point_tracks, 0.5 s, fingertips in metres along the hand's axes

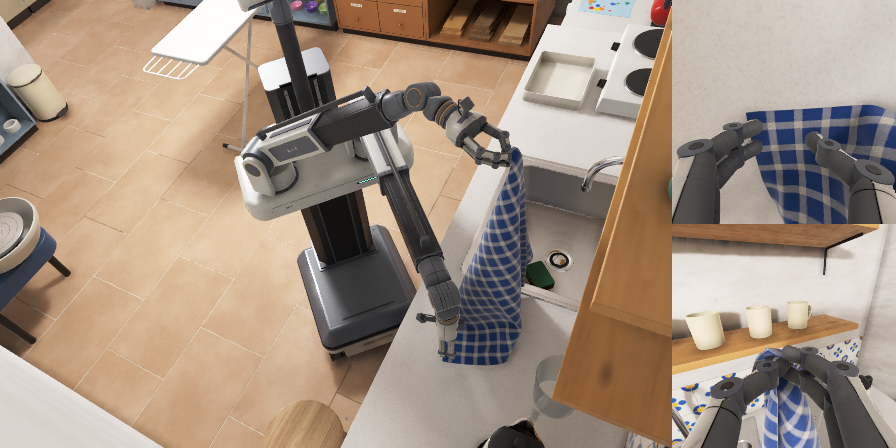R 353 -140 1092, 63 62 -46, -77 58 -27, 0, tips 0 -3 144, 12 6 146, -12 5 146. L 319 326 1456, 24 62 75, 33 -78 54, 44, tips 0 31 145, 12 -30 147, -12 -30 146. Camera 2336, -17 -60 -78
0: (462.0, 124.5, 1.148)
1: (508.4, 152.8, 1.095)
2: (501.9, 158.1, 1.090)
3 thumb: (0.000, -0.003, 0.144)
4 index: (0.012, 0.006, 0.146)
5 middle: (-0.012, 0.005, 0.146)
10: (447.2, 320.1, 1.366)
11: (453.0, 330.9, 1.473)
12: (448.1, 351.5, 1.439)
13 thumb: (0.000, 0.031, 0.145)
14 index: (0.012, -0.030, 0.147)
15 middle: (-0.012, -0.030, 0.146)

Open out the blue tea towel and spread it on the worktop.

0: (461.8, 124.4, 1.148)
1: (508.3, 152.6, 1.095)
2: (501.6, 158.0, 1.089)
3 thumb: (0.000, 0.025, 0.125)
4 index: (0.012, -0.016, 0.134)
5 middle: (-0.012, -0.018, 0.133)
10: (447.7, 320.8, 1.368)
11: (453.5, 331.6, 1.474)
12: (448.6, 352.2, 1.440)
15 middle: (-0.012, -0.030, 0.147)
